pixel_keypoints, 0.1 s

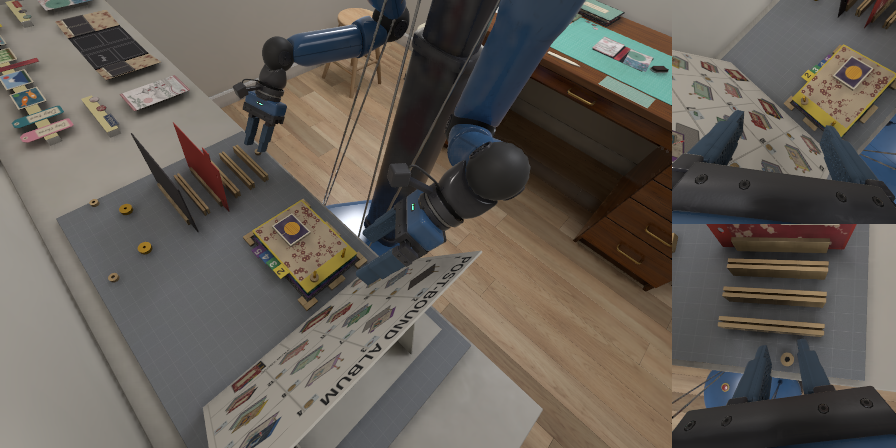R -211 -212 879, -34 82 46, -84 -49 24, 34. L 56 47 547, -69 52 51, 16 -58 80, 94. Base. Camera 670, 8 -56 -82

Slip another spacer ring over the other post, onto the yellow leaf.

R431319514428392514412379513 L593483500 B500500500
